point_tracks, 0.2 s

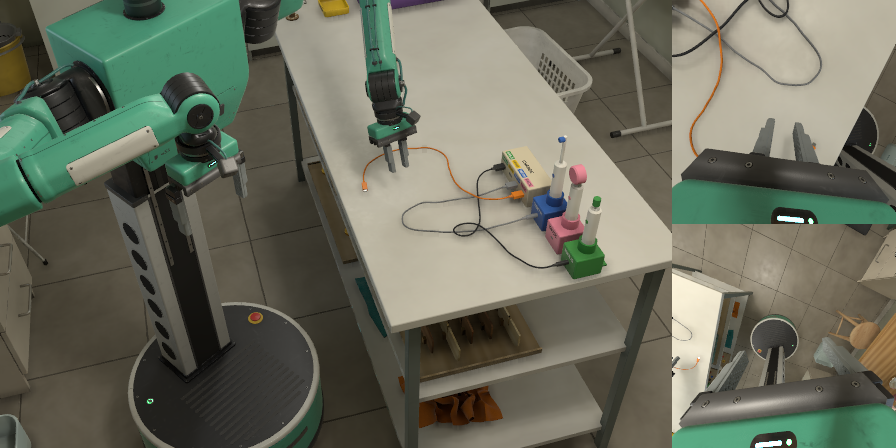R -202 -26 1307, 6 73 68, -69 52 -50, 110. L 157 -149 1991, 20 86 46, -87 37 -31, 28. Base. Camera 1345, -6 -73 -68
0: (199.9, 149.5, 1.225)
1: (242.0, 187.3, 1.340)
2: (181.5, 227.9, 1.275)
10: (389.3, 119.5, 1.935)
11: (389.4, 167.0, 1.983)
12: (405.5, 160.3, 1.998)
base: (0.000, 0.000, 0.000)

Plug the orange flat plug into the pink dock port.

0: (199.7, 149.4, 1.225)
1: (241.9, 187.2, 1.340)
2: (181.5, 227.8, 1.275)
10: (376.7, 117.0, 1.945)
11: (374.0, 164.2, 1.994)
12: (391.5, 159.4, 2.004)
